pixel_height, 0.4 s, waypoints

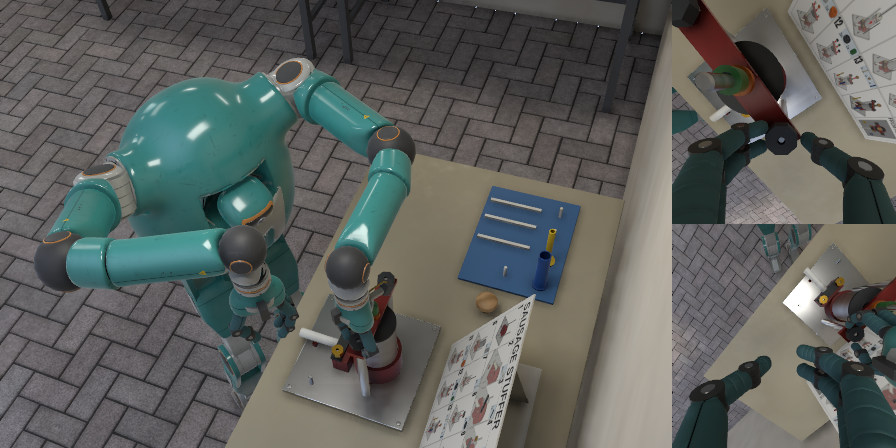R -225 1112 690, -1 100 1, 93 0 37, 27, tips 0 -22 145, 12 22 147, -12 21 147. L -77 1242 737, 1 100 0, 49 0 -87, 35, tips 0 27 145, 12 -25 146, -12 -25 146. Base. Camera 1463, -7 77 63, 100 10 0

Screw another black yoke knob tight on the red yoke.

R267330351500500500501t500500500i500500500m500501500 L359339221499390500499t500500500i500500500m500501500 B500500500
